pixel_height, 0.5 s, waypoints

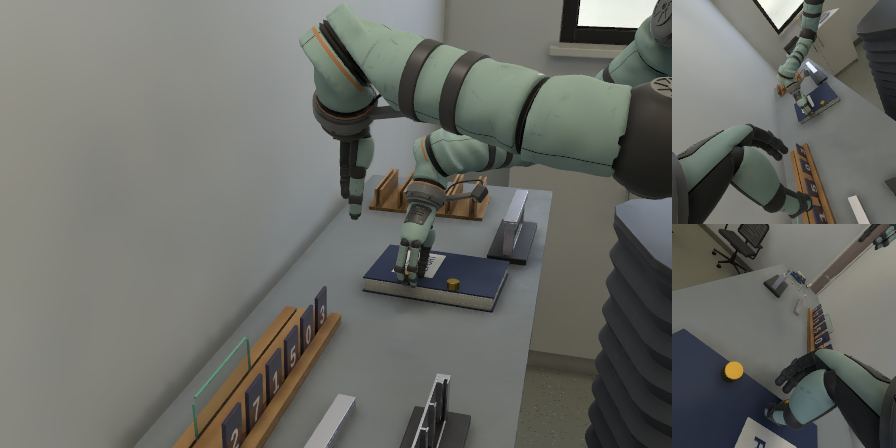R 132 531 1170, 0 100 0, -51 0 -86, 24, tips 13 21 104, 18 58 105, 3 58 105. L 22 289 847, 0 100 0, 1 0 -100, 55, tips 12 -5 104, 18 -73 105, 4 -73 105. Base. Camera 571, 0 35 94, 100 -1 0

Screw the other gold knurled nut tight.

R415273043500500500503t500498500i500501500m500501500 L353197282500500500501t500501500m500500499 B500500500
